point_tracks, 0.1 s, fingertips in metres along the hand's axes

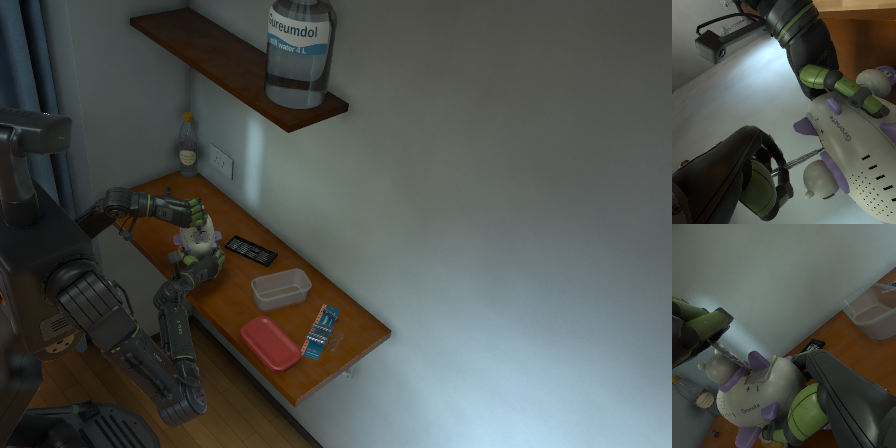R -384 71 1733, -33 -47 82, 94 -8 33, 73, tips 15 3 125, 21 92 126, 4 90 125, -12 85 121, -28 104 102. L -361 -40 1668, 61 -27 75, -75 -51 43, 0, tips 17 -39 105, 19 -55 107, 6 -45 62, -10 -44 55, -22 -42 50. Base. Camera 1271, 14 -77 -62
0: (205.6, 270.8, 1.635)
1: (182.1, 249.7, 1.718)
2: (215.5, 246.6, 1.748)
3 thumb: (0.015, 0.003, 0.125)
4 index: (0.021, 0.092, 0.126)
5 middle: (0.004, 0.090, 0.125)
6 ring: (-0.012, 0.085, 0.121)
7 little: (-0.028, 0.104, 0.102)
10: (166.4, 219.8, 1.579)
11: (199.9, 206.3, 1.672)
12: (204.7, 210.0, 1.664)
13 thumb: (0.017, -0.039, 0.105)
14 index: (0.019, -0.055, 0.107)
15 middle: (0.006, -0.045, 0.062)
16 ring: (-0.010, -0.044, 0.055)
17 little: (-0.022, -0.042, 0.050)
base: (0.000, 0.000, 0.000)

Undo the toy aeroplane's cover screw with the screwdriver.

0: (205.7, 270.9, 1.634)
1: (184.9, 249.6, 1.720)
2: (213.1, 246.8, 1.746)
3 thumb: (0.018, 0.057, 0.112)
4 index: (0.020, 0.055, 0.122)
5 middle: (0.005, 0.070, 0.122)
7 little: (-0.028, 0.105, 0.101)
10: (174.3, 224.1, 1.567)
11: (197.8, 206.3, 1.671)
12: (204.1, 209.2, 1.666)
13 thumb: (0.023, -0.066, 0.086)
14 index: (0.027, -0.028, 0.080)
16 ring: (-0.011, -0.044, 0.055)
